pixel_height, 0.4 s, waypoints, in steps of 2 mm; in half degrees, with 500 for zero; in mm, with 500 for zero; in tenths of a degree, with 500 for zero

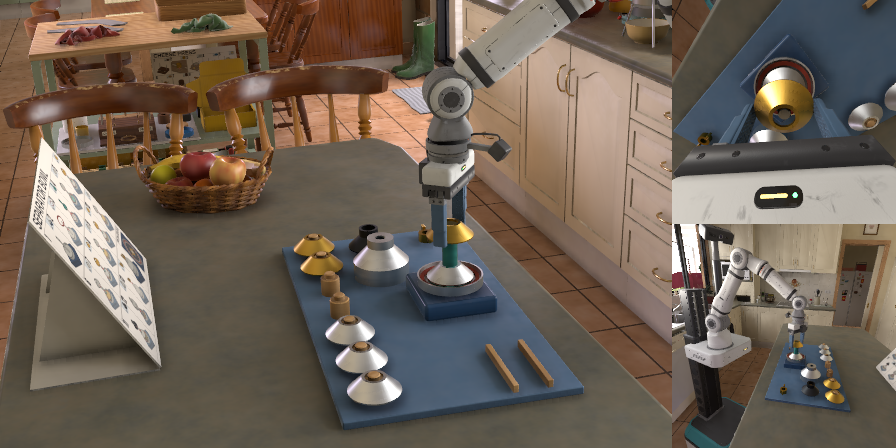R 149 607 1448, 0 100 0, -45 0 -89, 74. Base. Camera 1646, -2 38 93, 100 5 0

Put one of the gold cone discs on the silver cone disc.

R449245505500500500490
